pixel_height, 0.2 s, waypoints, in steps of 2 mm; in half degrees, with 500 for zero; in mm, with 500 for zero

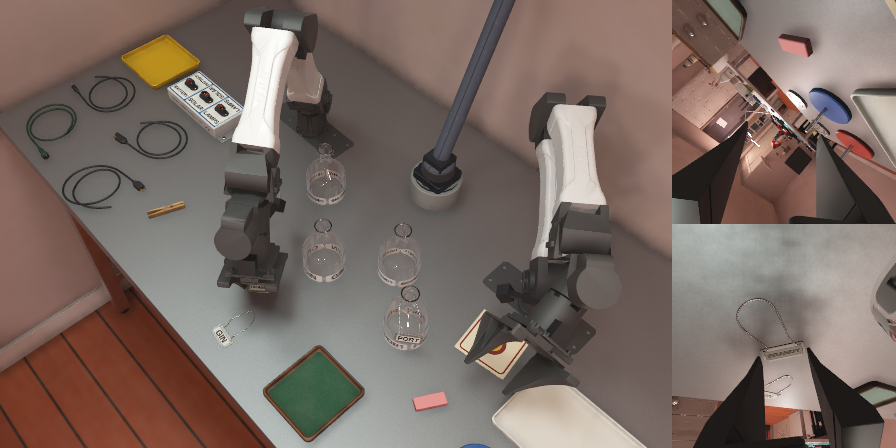R -139 1006 652, -4 94 -35, 99 0 -11, 49. L 220 913 437, -63 44 -63, 75 54 -37, 75. Camera 1819, 0 79 62, 100 0 0

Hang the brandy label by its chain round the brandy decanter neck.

R258283407499500500495 L489372453
